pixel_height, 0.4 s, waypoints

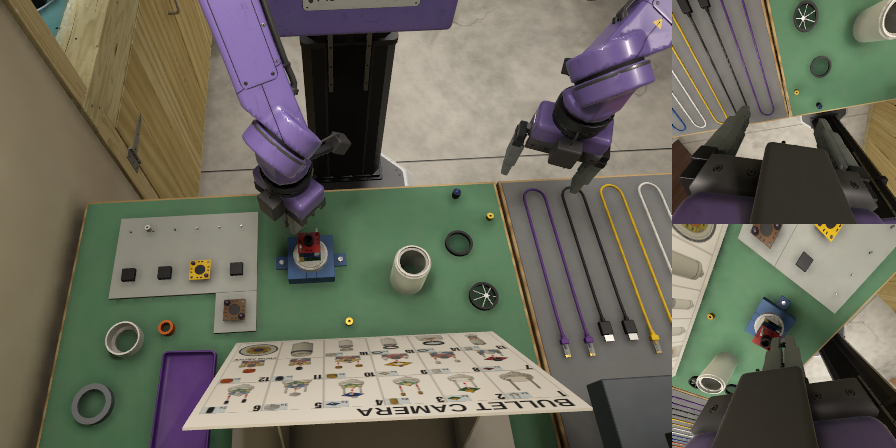R -67 677 359, -1 100 0, -75 -1 67, 8. L 314 622 413, 0 100 0, -94 0 33, 94. Base. Camera 796, 0 89 46, 100 0 0

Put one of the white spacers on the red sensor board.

R317220125500500499497 L541172174 B500500500
